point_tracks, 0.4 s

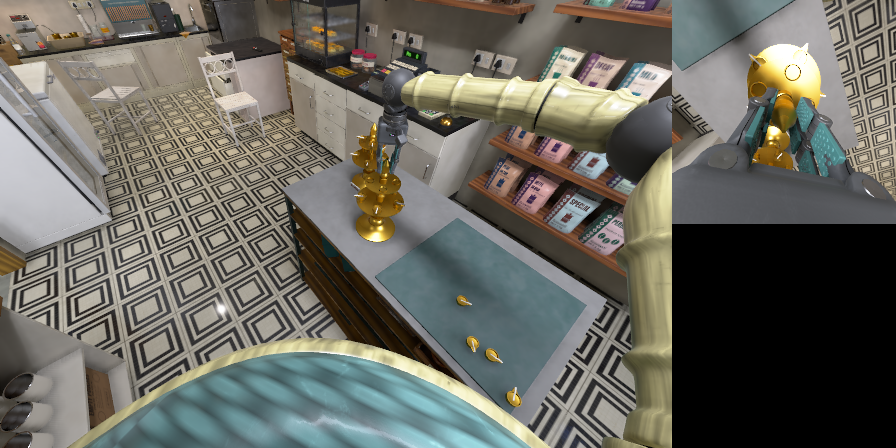R 162 -192 816, 0 67 74, -100 -7 7, 28. Base. Camera 1643, 0 -67 -74
0: (391.1, 128.3, 0.727)
1: (392.5, 164.0, 0.814)
2: (377.6, 163.1, 0.818)
base: (0.000, 0.000, 0.000)

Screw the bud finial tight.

0: (391.3, 128.0, 0.727)
1: (387.3, 164.8, 0.810)
2: (383.1, 161.9, 0.821)
